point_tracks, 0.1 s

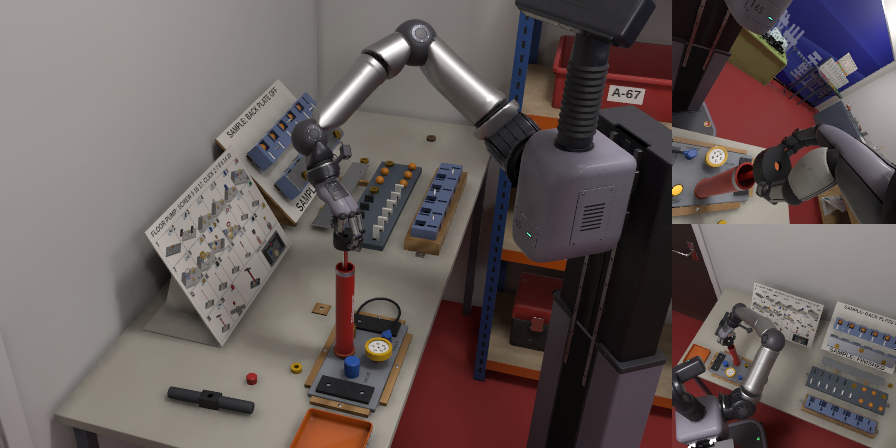R 18 25 1505, 0 85 52, 59 42 -69, 41, tips 13 11 105, 20 65 105, 6 65 105, -9 36 47. Base. Camera 1126, 0 -85 -53
0: (344.9, 180.8, 1.442)
1: (335.1, 229.1, 1.526)
2: (354.3, 243.1, 1.483)
3: (0.013, 0.011, 0.105)
4: (0.020, 0.065, 0.105)
5: (0.006, 0.065, 0.105)
6: (-0.009, 0.036, 0.047)
base: (0.000, 0.000, 0.000)

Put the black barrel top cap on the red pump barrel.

0: (344.9, 183.7, 1.445)
1: (337.5, 233.5, 1.524)
2: (352.0, 244.1, 1.492)
3: (0.014, 0.021, 0.104)
4: (0.019, 0.060, 0.105)
5: (0.006, 0.061, 0.105)
